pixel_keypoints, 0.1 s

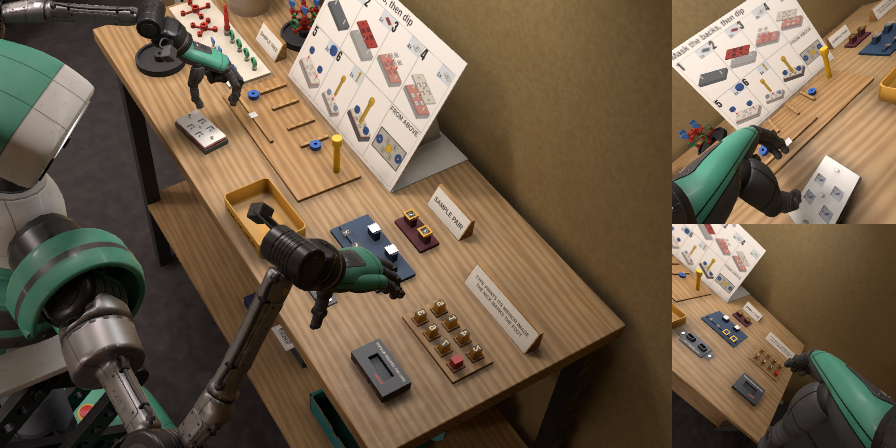R 19 110 1282, -1 67 75, 79 -45 41, 96, tips 15 -12 123, 21 106 124, 4 106 125, -13 107 122, -28 104 102. L -251 -257 1872, 1 77 64, -97 17 -18, 53, tips 15 -14 124, 24 -82 126, 6 -81 125, -10 -40 66, -21 -39 59. Base. Camera 1292, 1 -67 -75

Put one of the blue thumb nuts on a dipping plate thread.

R514533500 L388229507375303512406305505t500499500i500504500m500503500r500500500l499500500 B500500500
